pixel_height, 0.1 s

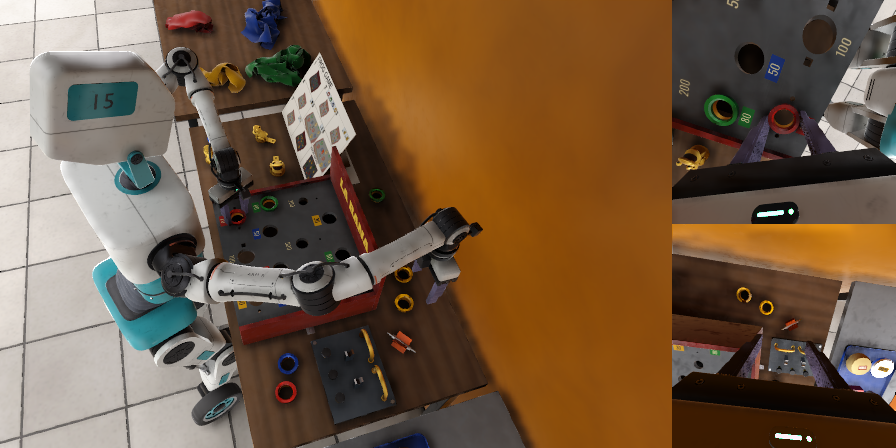R 285 1078 555, 0 100 0, 29 0 -96, 80. L -236 1284 883, 0 100 0, -68 0 -74, 57. Base. Camera 1400, 5 83 56, 100 -6 0

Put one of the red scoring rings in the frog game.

R423282322 L235214116500500500512 B500500500
